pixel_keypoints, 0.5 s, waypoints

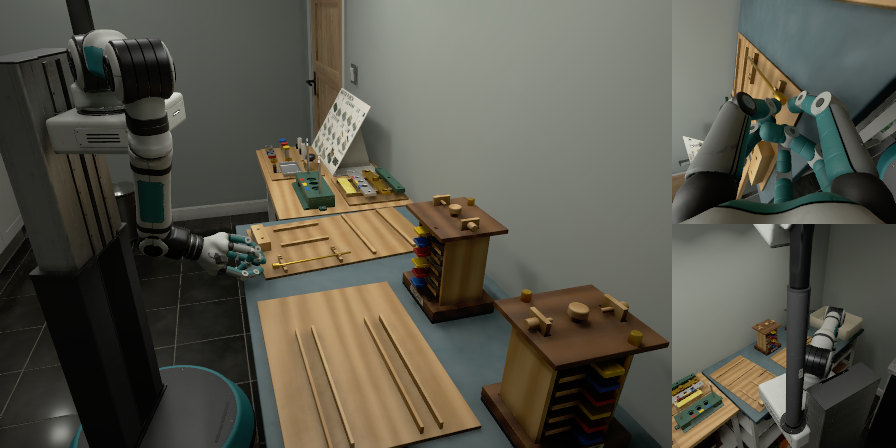R -198 100 1188, 85 27 46, -53 46 71, 21, tips 0 -19 147, 19 -6 146, -10 -13 117, -12 16 147, -17 -5 146. Base. Camera 647, -1 -90 -44

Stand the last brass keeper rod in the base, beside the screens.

R393544516440557518435564513t500499499i499500500m500500501r499499500l500500500 B500500500
